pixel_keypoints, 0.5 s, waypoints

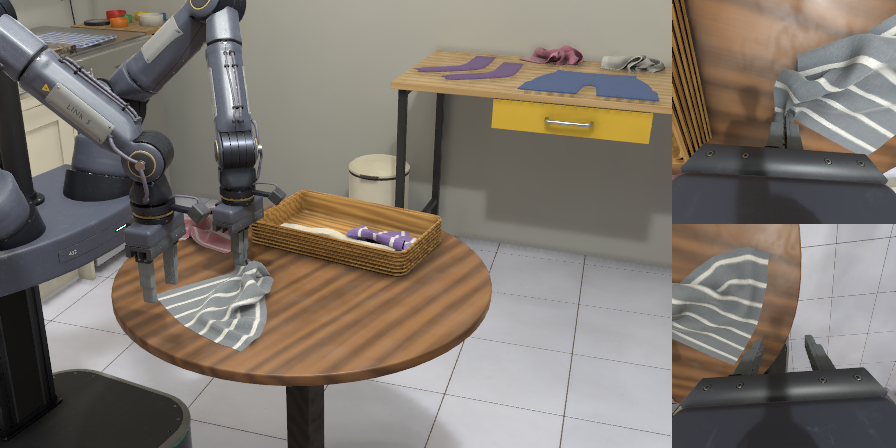R -287 101 1358, 1 92 39, -32 37 -87, 59. L -191 68 1648, -1 93 37, -47 32 -82, 2. Camera 731, 0 -92 -39

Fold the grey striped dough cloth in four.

R319484547340568542309594548 L409459508402547501407546498
